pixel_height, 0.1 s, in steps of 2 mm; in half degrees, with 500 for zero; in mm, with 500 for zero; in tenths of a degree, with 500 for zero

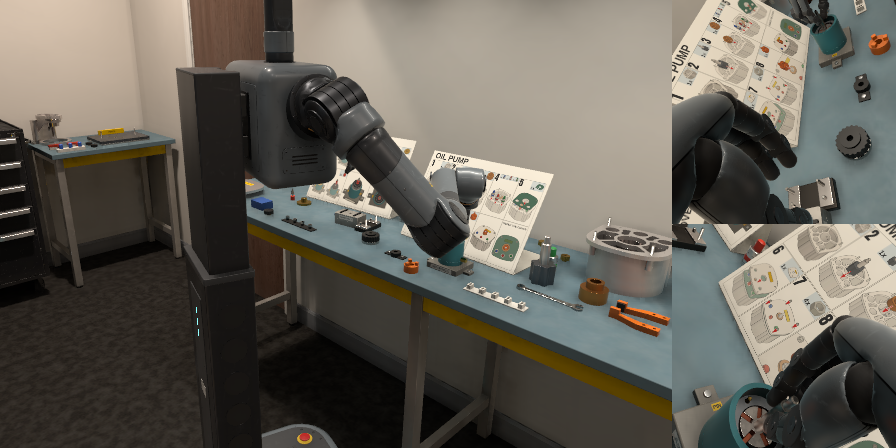R 333 515 1385, 1 99 13, 15 -13 98, 3, tips 17 36 124, 24 58 125, 6 54 124, -13 40 67. L 18 404 1680, 0 100 -1, -94 0 33, 35, tips 17 -21 124, 26 -72 125, 6 -72 125, -13 -41 67. Base. Camera 1443, 0 34 94, 100 -1 0

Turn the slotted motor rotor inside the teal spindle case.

R452231464500506500497t501507498i500498499m500499500r500500498 L340167519500500500501t500500500i500500500r500500500 B500500500
